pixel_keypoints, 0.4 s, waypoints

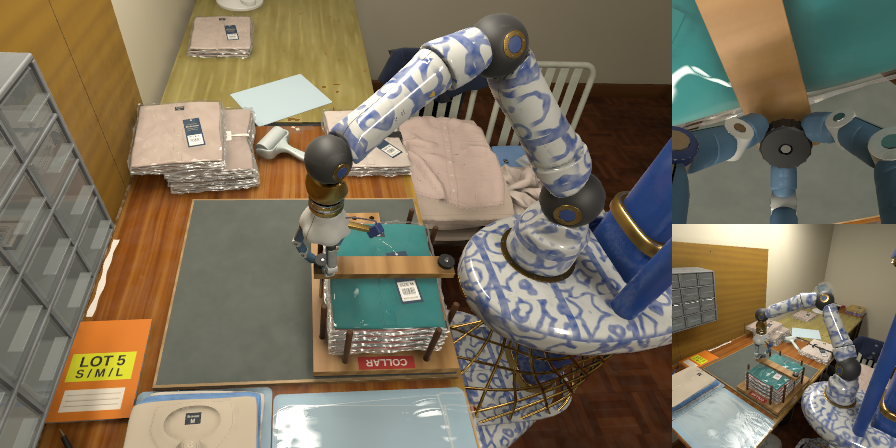R -24 69 865, -5 67 74, -68 52 -51, 26, tips 0 -20 146, 18 10 146, -19 11 145. Base. Camera 856, 5 -67 -74

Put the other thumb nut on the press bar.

R489490500495540503478564498t500499500i501500500m499501500
